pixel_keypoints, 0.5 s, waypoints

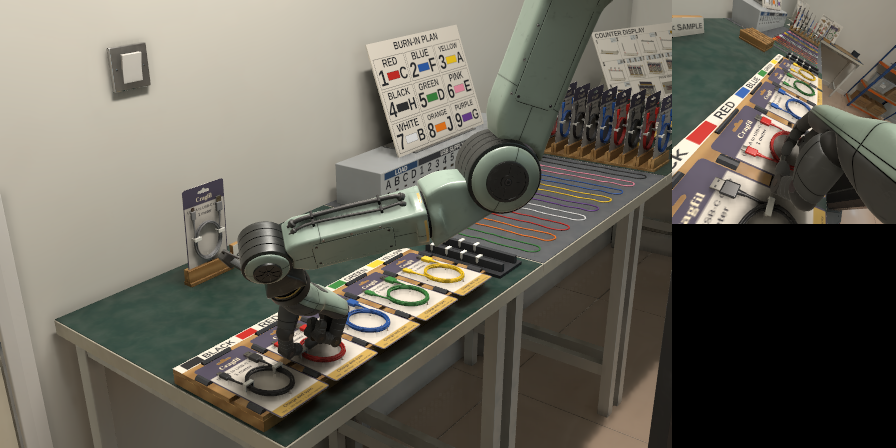R -50 211 1274, -11 90 43, 72 -23 66, 4, tips 23 38 129, 25 69 131, 8 54 76, -13 52 68. Base. Camera 679, -4 -93 -37

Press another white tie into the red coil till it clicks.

R476596500462694499475686501t500499500i500501500m500500500r500500500 B500500500
